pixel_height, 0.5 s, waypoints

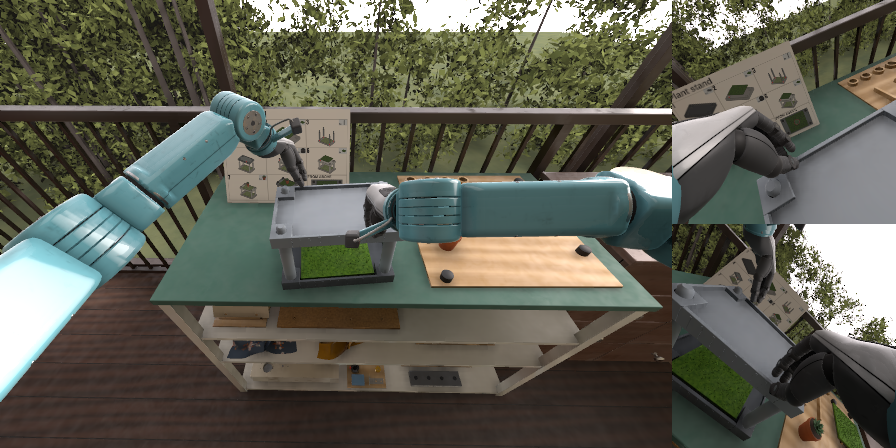R 76 354 364, -2 97 23, -10 -23 97, 7, tips 15 34 124, 24 56 126, 6 56 126. L -88 354 531, 36 93 -8, 5 -11 -99, 7, tips 16 -36 125, 23 -58 126, 6 -58 125. Base. Head 0 44. Camera 559, 0 69 72, 100 0 0

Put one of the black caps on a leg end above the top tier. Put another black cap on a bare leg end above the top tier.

R415210254496519514538t500483500i500520500m500521500 L288180255500500500537t499519500i500482500m500482501 B500500500 E503501
